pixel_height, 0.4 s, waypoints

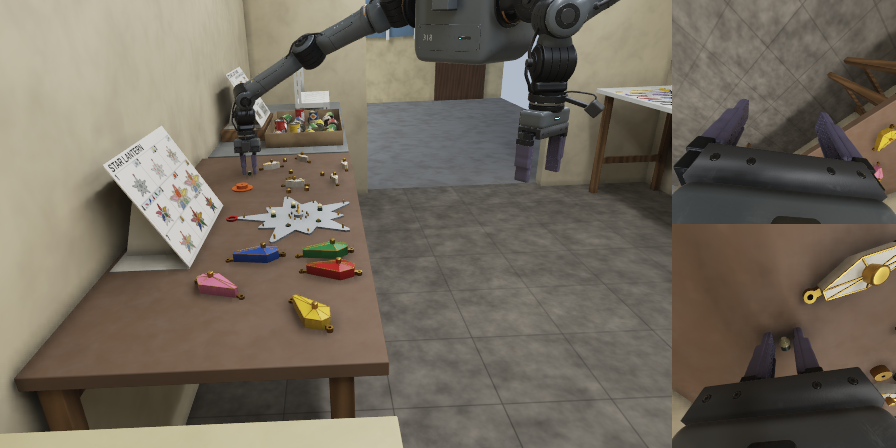R -349 531 1795, 1 99 -14, 100 0 6, 28. L 398 301 953, 0 100 0, -81 0 -59, 94. Base. Camera 545, -1 39 92, 100 4 0

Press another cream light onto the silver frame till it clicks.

R249170014500500500472 B500500500
